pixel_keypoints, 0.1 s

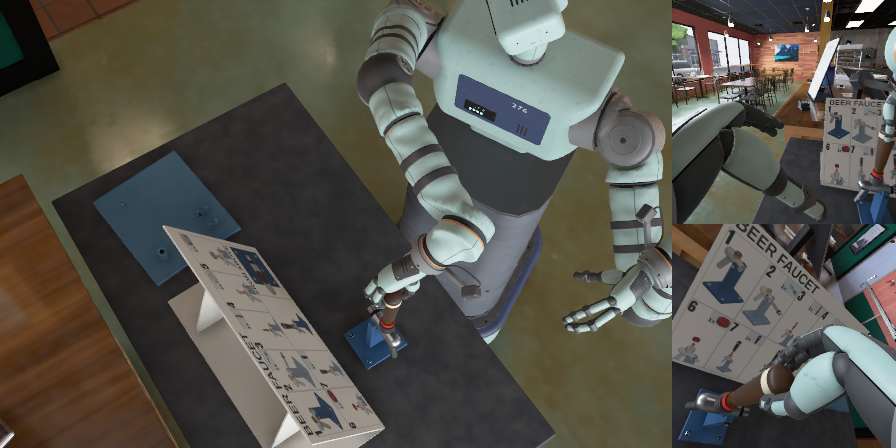R 93 122 1355, -2 47 88, -98 17 -11, 28, tips 11 18 105, 20 58 105, 6 59 105. L 375 117 1289, -78 18 60, 34 -68 65, 81, tips 13 10 103, 18 -89 104, 3 -89 105. Base. Camera 1522, 2 -46 -89

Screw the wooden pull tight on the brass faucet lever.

R561564500568598503541620498t501498500i500502500m500502500 L813593500741574500731644500 B500500500
